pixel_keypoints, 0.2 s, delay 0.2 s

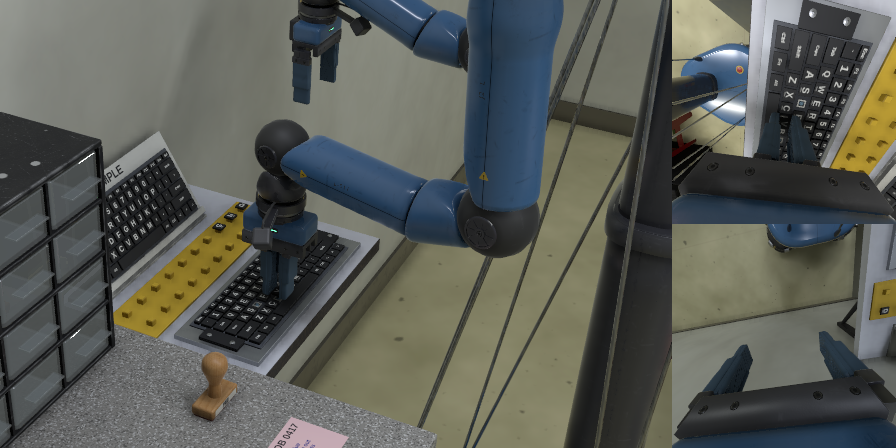R -36 -241 1941, -5 85 52, -42 45 -79, 94. L -83 88 1608, -5 85 52, -91 -26 33, 16. Base. Camera 952, 5 -85 -52

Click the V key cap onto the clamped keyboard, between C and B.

R481194500 L444490502432592502451601503 B500500500
